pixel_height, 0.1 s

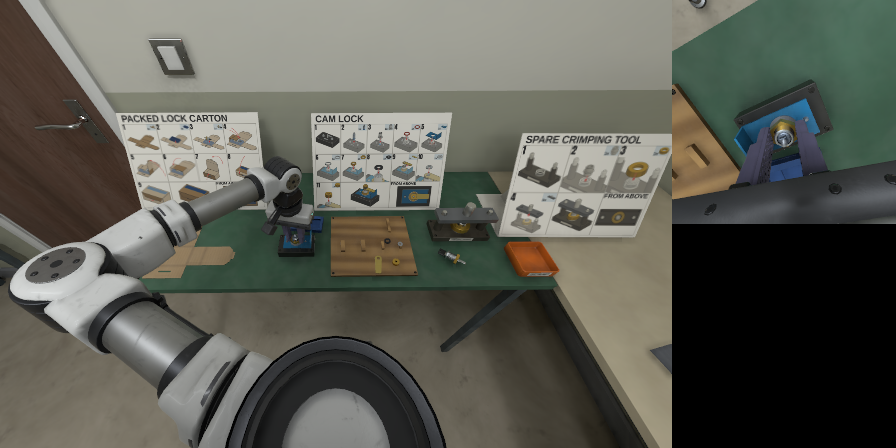R -116 578 437, 0 100 0, -98 0 21, 26. Base. Head 0 50. Camera 632, 0 77 64, 100 0 0

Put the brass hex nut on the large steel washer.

R294236054500499500515 B500500500
